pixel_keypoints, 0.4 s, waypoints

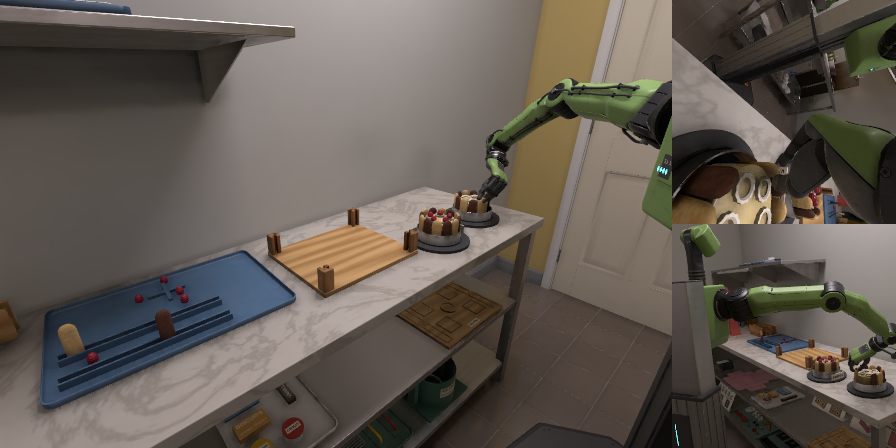R 520 -92 1212, -56 80 22, 21 40 -89, 5, tips 15 32 124, 16 62 126, 7 42 73, -10 40 66. Base. Camera 1323, -3 -92 -39

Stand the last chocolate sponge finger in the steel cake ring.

R668408492644449492648453492t500500500i501499500m500500501r500500500
